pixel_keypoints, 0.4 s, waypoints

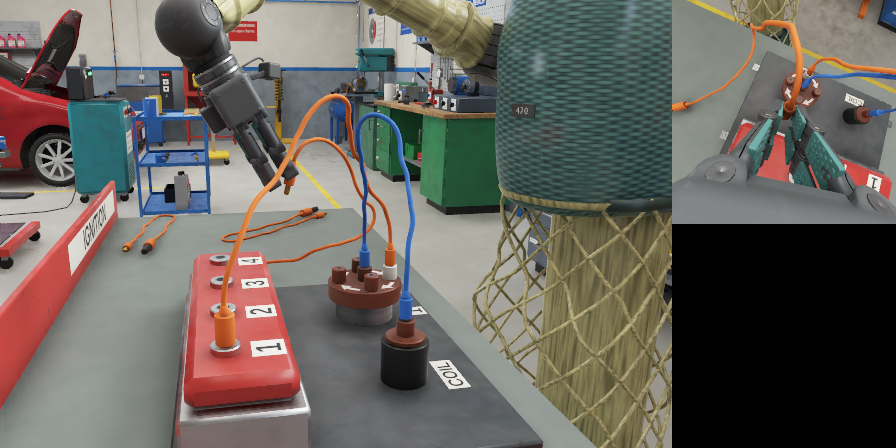R -87 -78 870, 46 80 38, 31 26 -92, 14. Base. Camera 384, 0 -97 -25

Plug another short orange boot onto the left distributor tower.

R428377465482471452485475465 B500500500
